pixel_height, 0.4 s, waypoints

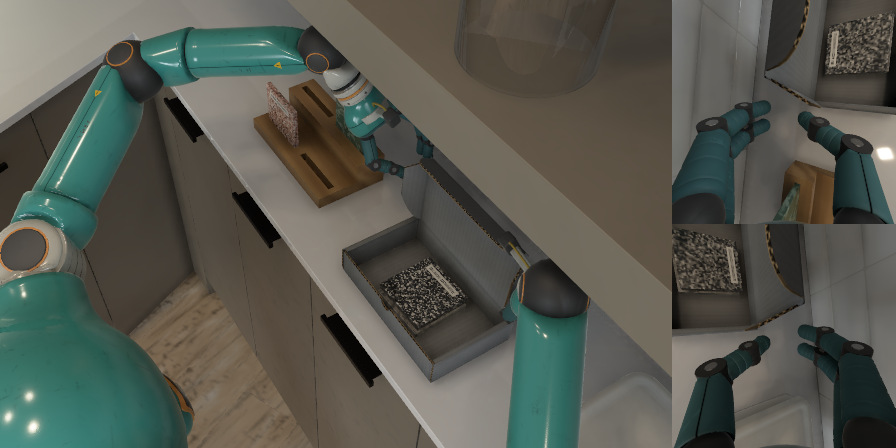R 269 843 620, 18 79 59, 77 -48 41, 30, tips 0 -24 145, 12 23 146, -12 23 146. L 115 844 876, 58 80 -13, -73 45 -52, 30, tips 0 24 145, 12 -22 147, -12 -23 146. Base. Camera 1002, 0 75 66, 100 0 0

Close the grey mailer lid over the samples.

R513278159497476492501t500500501i500500500m500500500 L414174158511524494501t500500500i500500500m500501500 B500500500
